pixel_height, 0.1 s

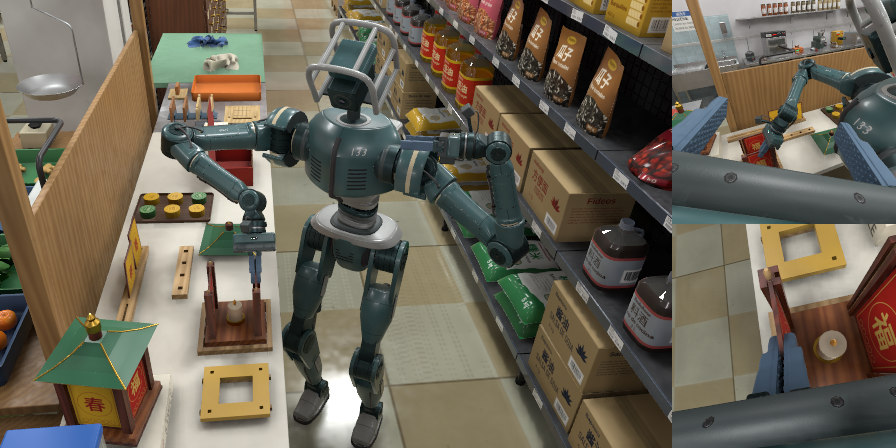R -175 990 1233, 8 76 -64, -99 0 -13, 3. L 195 606 1290, -98 7 21, 22 32 92, 110. Base. Camera 1154, 2 55 84, 100 -4 0

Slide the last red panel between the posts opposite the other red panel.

R255279161500500500497 L407141548 B500500500
